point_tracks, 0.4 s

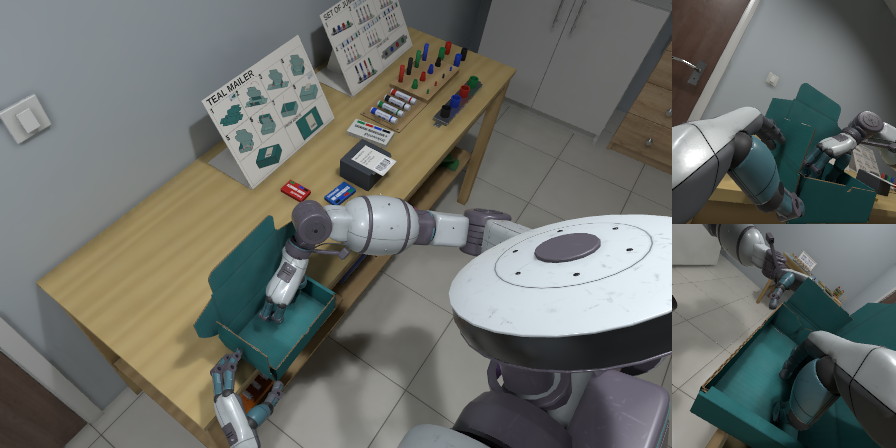R -128 208 1253, -11 58 81, -55 64 -53, 40, tips 21 28 152, 29 88 154, 6 90 154. L -175 327 1096, 26 -51 82, 76 63 15, 95, tips 21 0 153, 30 -116 154, 6 -116 154. Base. Camera 1920, 2 -62 -79
0: (285.8, 283.2, 1.156)
1: (291.3, 297.3, 1.269)
2: (276.8, 314.9, 1.237)
3: (0.021, 0.028, 0.152)
4: (0.029, 0.088, 0.154)
5: (0.006, 0.090, 0.154)
10: (231.8, 417.4, 0.998)
11: (275.7, 387.2, 1.104)
12: (234.5, 356.6, 1.087)
13: (0.021, 0.000, 0.153)
14: (0.030, -0.116, 0.154)
15: (0.006, -0.116, 0.154)
base: (0.000, 0.000, 0.000)

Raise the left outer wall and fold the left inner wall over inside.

0: (286.3, 285.6, 1.166)
1: (292.7, 298.3, 1.281)
2: (277.5, 316.9, 1.247)
3: (0.022, 0.026, 0.153)
4: (0.030, 0.090, 0.155)
10: (249.0, 390.8, 0.998)
11: (281.5, 371.5, 1.120)
12: (245.4, 337.3, 1.097)
13: (0.021, -0.001, 0.153)
14: (0.031, -0.115, 0.155)
